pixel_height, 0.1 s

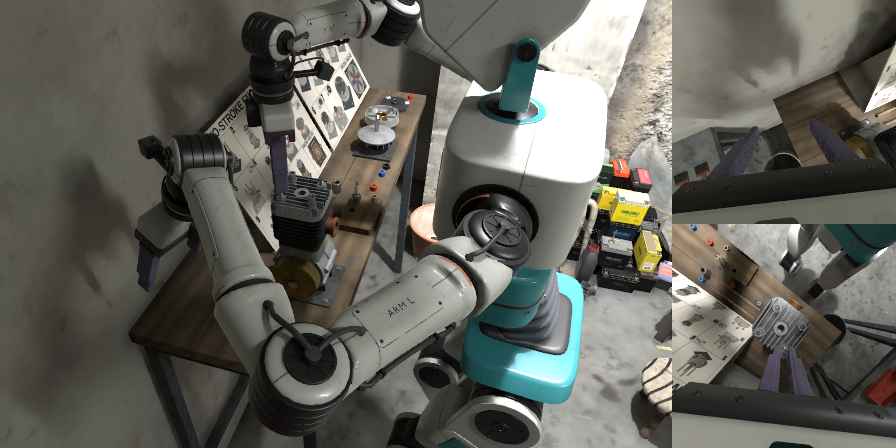R -97 551 762, 0 100 0, 20 0 -98, 12. L -261 595 604, -35 91 23, 54 0 84, 93. Base. Camera 824, 0 65 76, 100 0 0

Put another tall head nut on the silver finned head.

R279183269499499499488 B500500500
